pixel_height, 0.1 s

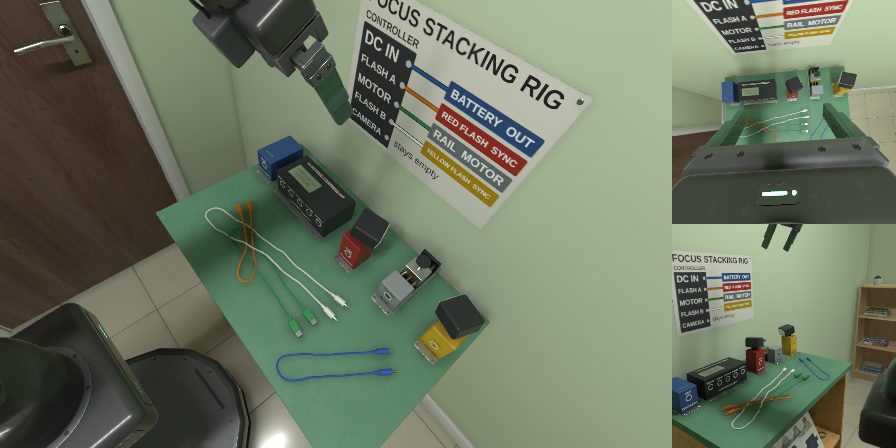R -13 198 316, 40 85 34, 65 0 -76, 110. Base. Camera 701, 9 82 56, 99 -10 0

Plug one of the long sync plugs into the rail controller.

R303086494
